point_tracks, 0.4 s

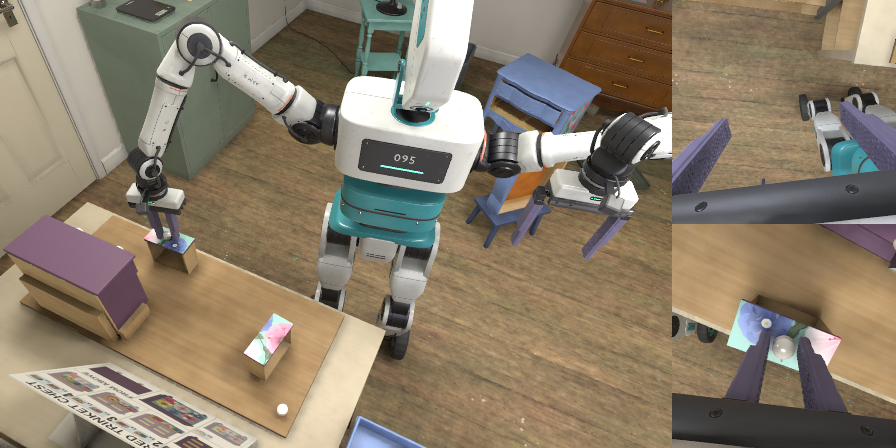R -459 29 1209, -8 65 75, -99 -15 2, 32. L 421 39 860, -8 65 75, -98 -18 4, 128. Base. Camera 1106, 8 -65 -75
0: (157.5, 203.7, 1.118)
1: (176.4, 235.2, 1.208)
2: (157.7, 232.3, 1.209)
10: (582.4, 200.7, 0.770)
11: (513.1, 236.3, 0.864)
12: (589.5, 250.1, 0.857)
base: (0.000, 0.000, 0.000)

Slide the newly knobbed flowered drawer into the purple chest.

0: (157.4, 203.3, 1.117)
1: (176.5, 229.8, 1.218)
2: (157.6, 237.0, 1.197)
10: (582.2, 200.7, 0.770)
11: (512.9, 236.3, 0.864)
12: (589.3, 250.1, 0.857)
